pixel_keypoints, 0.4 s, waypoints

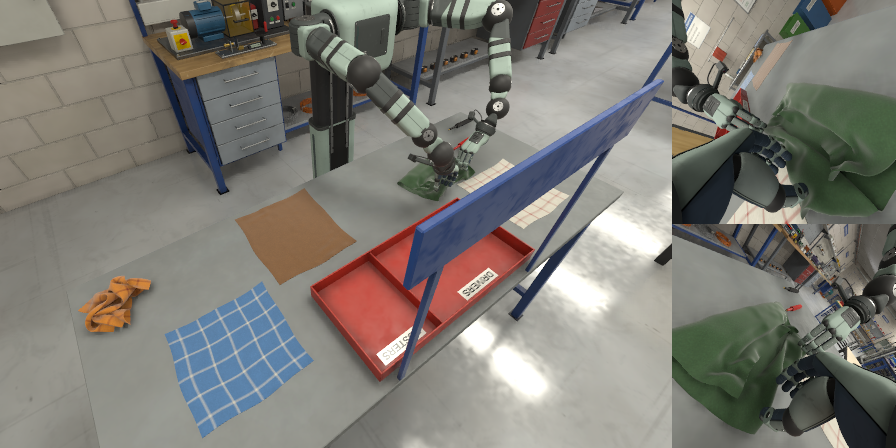R 344 -129 1123, 0 69 72, 67 -53 51, 32, tips 13 17 104, 18 62 105, 4 61 105, -11 62 102. L 453 -213 1202, 4 72 69, 77 -46 44, 32, tips 13 -17 104, 17 -62 105, 3 -62 105, -10 -62 102. Base. Camera 770, -1 -69 -72

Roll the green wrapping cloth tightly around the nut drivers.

R609409523597459518606446522t500500500i500500500m499500500r500500500 L632377519630416518620426515t500500500i500500500m500500500r500501500
